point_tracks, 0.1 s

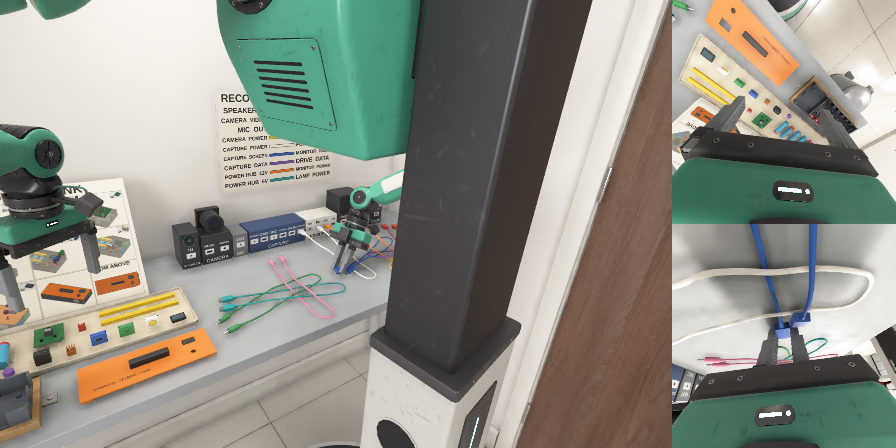R 8 126 1079, -36 93 -3, 77 28 -57, 19. L -440 93 589, -6 92 39, -36 34 -87, 110. Base. Camera 548, 5 -92 -39
0: (352.9, 227.9, 1.083)
1: (332.8, 264.1, 1.090)
2: (343.2, 268.8, 1.068)
10: (37.7, 211.0, 0.542)
11: (10.9, 303.5, 0.532)
12: (94.8, 263.8, 0.645)
base: (0.000, 0.000, 0.000)

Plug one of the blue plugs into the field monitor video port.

0: (352.8, 228.9, 1.083)
1: (332.0, 264.7, 1.093)
2: (344.3, 270.2, 1.067)
10: (37.9, 210.7, 0.543)
11: (11.1, 303.2, 0.532)
12: (95.0, 263.7, 0.645)
